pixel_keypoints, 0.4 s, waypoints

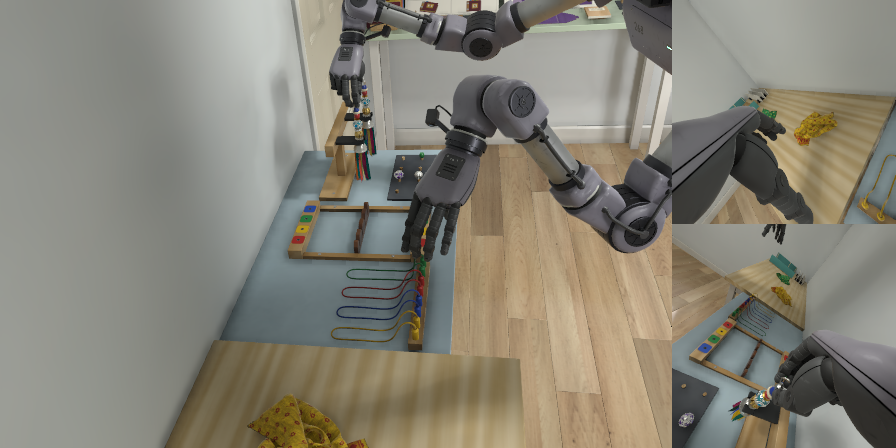R 51 -315 1574, 11 81 58, -32 58 -75, 9, tips 15 35 124, 21 58 126, 5 59 125, -11 40 66, -27 38 60. L 155 11 1002, 2 82 57, 62 -46 64, 96, tips 15 12 123, 26 -105 124, 5 -106 125, -16 -106 122, -40 -102 103. Base. Camera 934, -11 -81 -58

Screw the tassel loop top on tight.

R514248500520313498518318502t500506498i500496499m500497499r500500500l500500500 B500500500
